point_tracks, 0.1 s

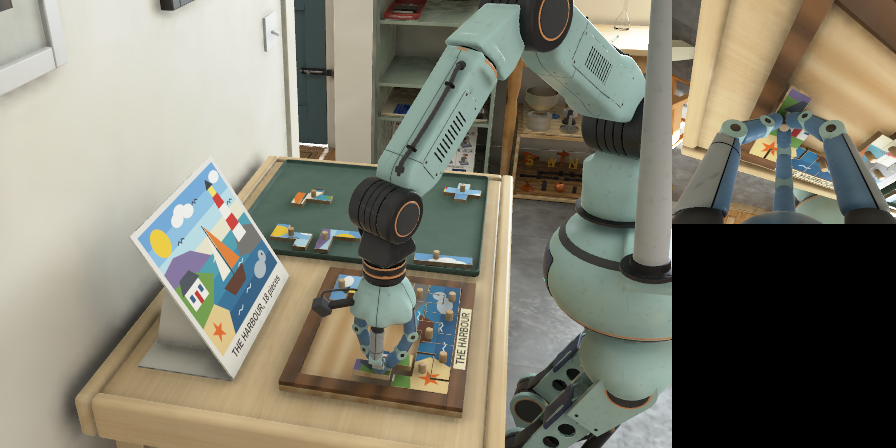R 67 201 1042, 1 88 48, 25 -47 85, 7, tips 0 -11 146, 10 6 146, -11 6 146. Base. Camera 729, -1 -88 -48
0: (382.5, 292.0, 0.984)
1: (378.8, 365.2, 1.031)
2: (382.4, 353.7, 1.053)
3: (0.000, -0.011, 0.146)
4: (0.010, 0.006, 0.146)
5: (-0.011, 0.006, 0.146)
base: (0.000, 0.000, 0.000)

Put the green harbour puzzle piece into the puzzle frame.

0: (382.6, 293.4, 0.985)
1: (379.3, 365.1, 1.035)
2: (382.0, 356.5, 1.052)
3: (0.000, -0.003, 0.142)
4: (-0.001, 0.000, 0.140)
5: (0.000, -0.001, 0.140)
